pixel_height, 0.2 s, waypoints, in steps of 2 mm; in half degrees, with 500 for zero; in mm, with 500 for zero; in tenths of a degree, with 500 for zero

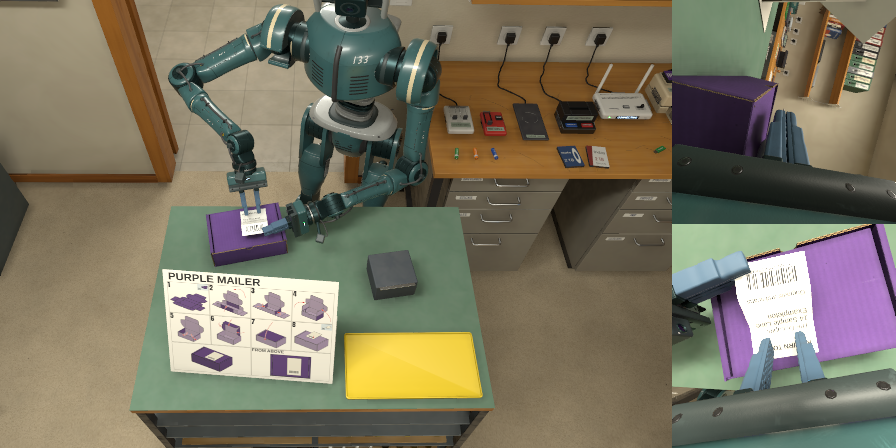R -220 1301 994, 11 87 -48, -97 0 -23, 26. L -169 1293 911, -91 8 -41, -7 -100 -3, 0. Base. Camera 2269, 2 81 59, 100 -2 0

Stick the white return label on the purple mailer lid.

R251210480501501500501 L266230489500500501510 B500500500
